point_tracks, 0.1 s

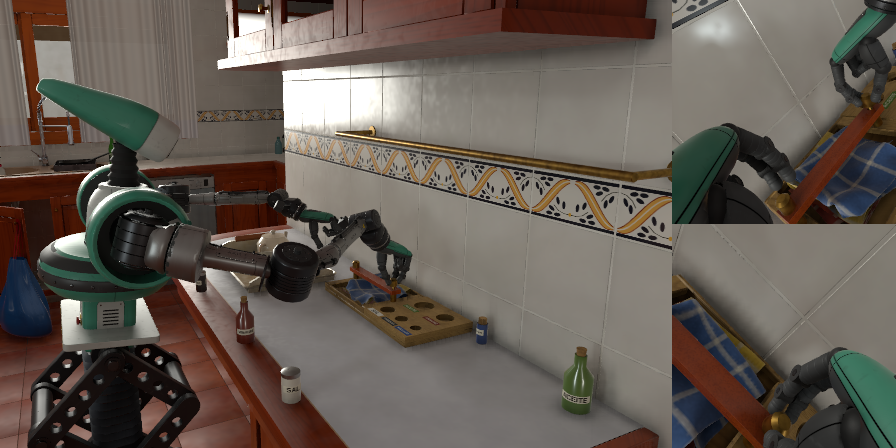R 152 152 1517, 6 95 30, 76 -24 61, 12, tips 17 36 122, 24 63 125, 6 63 124, -10 43 56, -22 41 51. L -10 68 1671, 37 93 4, -92 36 16, 39, tips 14 -20 125, 23 -73 126, 6 -74 126, -10 -40 66, -21 -39 59. Base. Camera 591, -1 -97 -23
0: (389.8, 237.2, 1.481)
1: (387.0, 280.9, 1.507)
2: (395.3, 277.4, 1.527)
3: (0.017, 0.036, 0.122)
4: (0.024, 0.063, 0.125)
5: (0.006, 0.063, 0.124)
6: (-0.010, 0.043, 0.056)
7: (-0.022, 0.041, 0.051)
10: (316.9, 208.2, 1.667)
11: (322.6, 249.1, 1.676)
12: (340.8, 242.2, 1.667)
13: (0.014, -0.020, 0.125)
14: (0.023, -0.073, 0.126)
15: (0.006, -0.074, 0.126)
16: (-0.010, -0.040, 0.066)
17: (-0.021, -0.039, 0.059)
base: (0.000, 0.000, 0.000)

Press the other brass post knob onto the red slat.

0: (389.9, 238.6, 1.482)
1: (388.7, 281.5, 1.512)
2: (393.9, 279.3, 1.524)
3: (0.020, 0.065, 0.108)
4: (0.021, 0.046, 0.118)
5: (0.006, 0.048, 0.117)
6: (-0.010, 0.042, 0.056)
7: (-0.021, 0.041, 0.052)
10: (316.8, 208.2, 1.667)
11: (322.6, 249.1, 1.676)
12: (340.7, 242.2, 1.667)
13: (0.015, -0.020, 0.125)
16: (-0.010, -0.040, 0.065)
17: (-0.021, -0.040, 0.059)
